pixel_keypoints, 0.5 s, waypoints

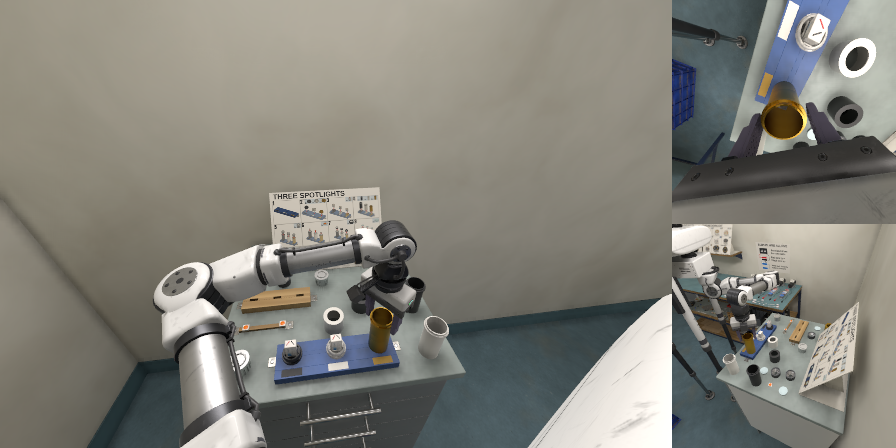R 109 226 532, 0 86 51, -70 -37 62, 60. Base. Camera 1486, 0 -86 -51

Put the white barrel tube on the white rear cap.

R552576479563651474530616488 B500500500
